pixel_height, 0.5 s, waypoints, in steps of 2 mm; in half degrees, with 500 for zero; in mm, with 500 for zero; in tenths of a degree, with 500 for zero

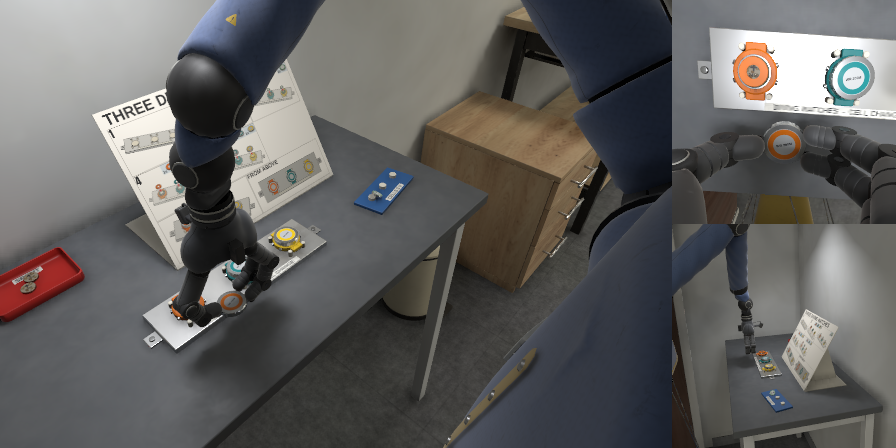R -164 574 481, -1 100 0, 68 1 74, 37, tips 0 -31 159, 15 28 160, -15 28 160. Base. Camera 1511, 0 65 76, 100 0 0

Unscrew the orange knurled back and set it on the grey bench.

R246322446500500499485t500510496i500492497m500492497 B500500500
